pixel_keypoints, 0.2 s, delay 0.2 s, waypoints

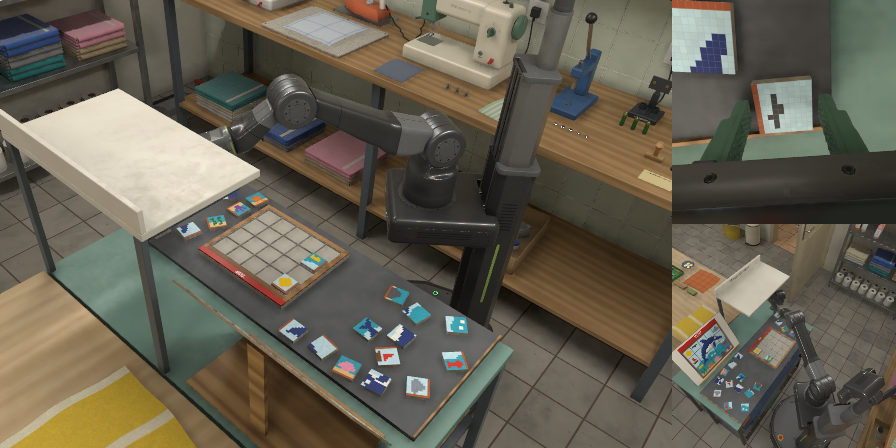R -465 3 1609, -6 77 63, -68 43 -59, 56. Base. Camera 1081, 6 -77 -63

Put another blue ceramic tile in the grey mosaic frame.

R316446501328497494316506508 B499500500
